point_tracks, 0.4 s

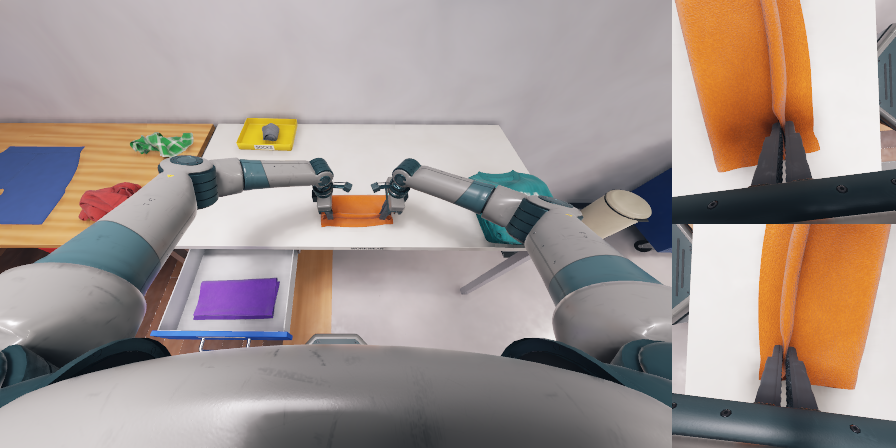R 190 -35 912, -10 47 88, 1 -88 47, 6. L -24 -35 912, 10 47 88, 0 88 -47, 5. Base. Head 0 57. Camera 1570, 0 -54 -84
0: (391.3, 197.8, 0.806)
1: (382.0, 217.3, 0.905)
2: (381.5, 211.6, 0.918)
10: (325.0, 197.6, 0.807)
11: (329.1, 217.0, 0.906)
12: (329.2, 211.7, 0.918)
base: (0.000, 0.000, 0.000)
head: (0.001, 1.000)

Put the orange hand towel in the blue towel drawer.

0: (392.7, 187.4, 0.791)
1: (383.2, 209.0, 0.888)
2: (382.6, 203.7, 0.901)
10: (324.7, 187.4, 0.793)
11: (328.9, 208.3, 0.891)
12: (329.0, 204.2, 0.901)
head: (-0.001, 0.999)
